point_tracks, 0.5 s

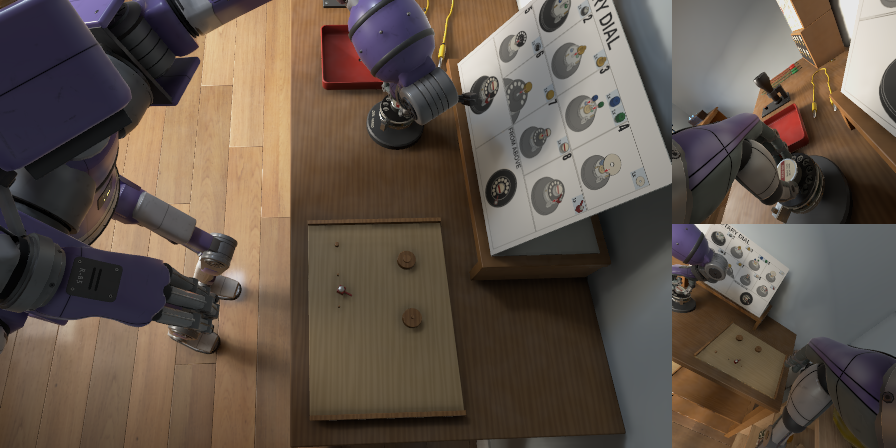R -199 85 536, -2 40 92, 100 5 0, 96, tips 15 -12 123, 21 106 124, 4 106 125, -13 107 122. L 129 -247 968, -5 28 96, 20 94 -26, 27, tips 15 -25 125, 23 -68 125, 6 -66 125, -10 -43 55. Base. Camera 1732, 2 -40 -92
0: (112.8, 265.2, 0.426)
1: (103.9, 296.5, 0.536)
2: (208.0, 301.9, 0.536)
3: (0.015, -0.012, 0.123)
4: (0.021, 0.106, 0.124)
5: (0.004, 0.106, 0.125)
6: (-0.013, 0.107, 0.122)
10: (411.2, 64.9, 0.853)
11: (401.9, 110.6, 0.962)
12: (396.3, 90.0, 0.974)
13: (0.015, -0.025, 0.125)
14: (0.023, -0.068, 0.125)
15: (0.006, -0.066, 0.125)
16: (-0.010, -0.043, 0.055)
base: (0.000, 0.000, 0.000)

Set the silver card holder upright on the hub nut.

0: (112.7, 265.2, 0.426)
1: (103.9, 296.5, 0.536)
2: (207.9, 301.9, 0.536)
10: (408.4, 58.1, 0.861)
11: (400.9, 106.9, 0.965)
12: (396.7, 93.9, 0.977)
13: (0.016, -0.041, 0.120)
14: (0.022, -0.062, 0.124)
15: (0.006, -0.058, 0.122)
16: (-0.010, -0.042, 0.056)
